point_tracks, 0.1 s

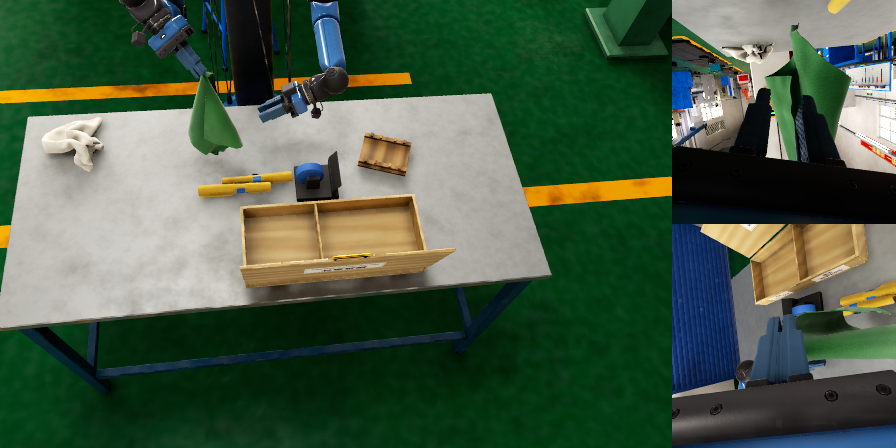R -329 -368 1372, 60 73 33, -77 41 49, 2. L -205 -314 1619, -91 38 14, 19 71 -68, 27. Base. Camera 2312, 8 -48 -88
0: (163.3, 27.8, 1.332)
1: (201.1, 67.4, 1.366)
2: (195.2, 72.4, 1.377)
10: (300.9, 94.8, 1.602)
11: (263.5, 117.0, 1.603)
12: (261.8, 107.6, 1.635)
base: (0.000, 0.000, 0.000)

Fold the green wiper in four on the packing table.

0: (163.3, 27.8, 1.332)
1: (200.8, 67.6, 1.367)
2: (195.4, 72.1, 1.376)
10: (298.7, 95.6, 1.601)
11: (261.1, 117.6, 1.603)
12: (259.5, 108.2, 1.634)
